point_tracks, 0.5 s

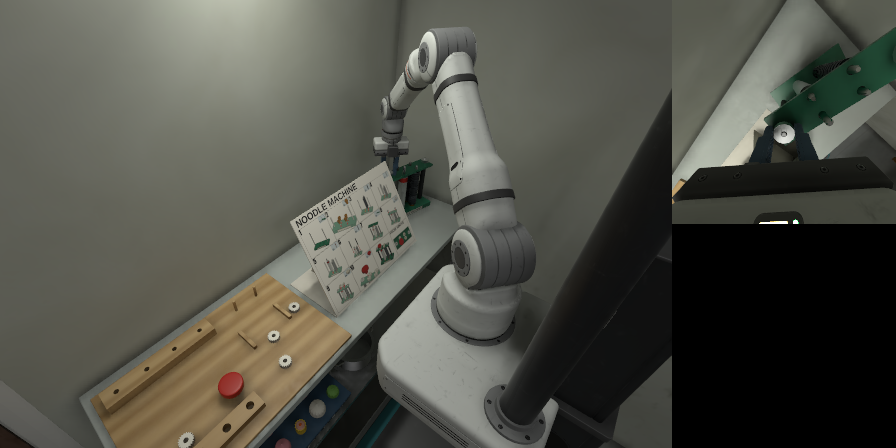R 184 -182 1196, 2 79 62, 100 -5 3, 29. Base. Camera 793, -3 -79 -61
0: (390.4, 138.3, 1.122)
1: (380.8, 171.0, 1.195)
2: (394.7, 170.3, 1.196)
base: (0.000, 0.000, 0.000)

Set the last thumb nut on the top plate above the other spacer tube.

0: (390.5, 138.6, 1.123)
1: (386.0, 169.7, 1.203)
2: (389.6, 172.2, 1.189)
